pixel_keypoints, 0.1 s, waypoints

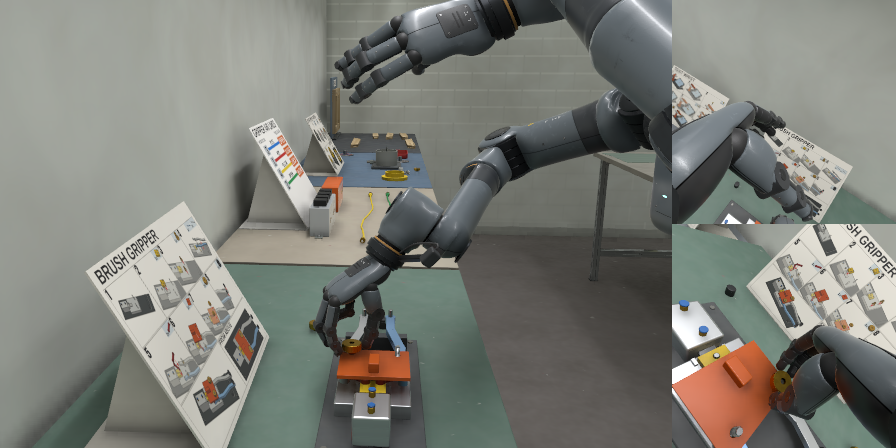R 24 186 1038, 1 97 26, -97 8 -24, 31, tips 16 23 124, 26 71 125, 6 70 124, -13 41 61. L 62 -194 828, -48 37 79, 80 -18 57, 96, tips 17 13 122, 29 -106 123, 6 -107 125, -18 -107 121. Base. Camera 505, 0 -97 -23

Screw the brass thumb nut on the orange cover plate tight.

R514568502525668512503683488t501500500i500500500m500501501r500499504 L606179501 B500500500
